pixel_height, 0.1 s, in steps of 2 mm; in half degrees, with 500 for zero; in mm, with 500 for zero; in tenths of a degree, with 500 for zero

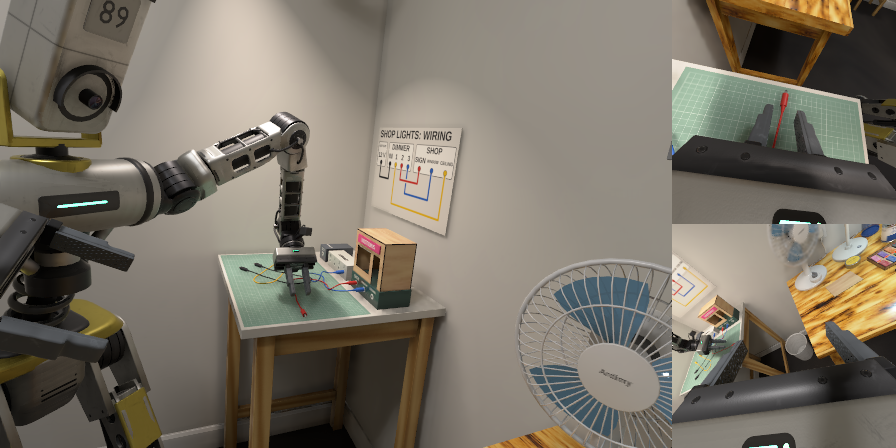R -206 166 338, 81 43 40, 27 32 -91, 110. L -59 389 927, 27 65 -71, -93 0 -36, 31. Base. Camera 1256, 2 21 98, 100 -9 0

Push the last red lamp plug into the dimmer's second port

R105297545 L300295429500501500500 B500500500
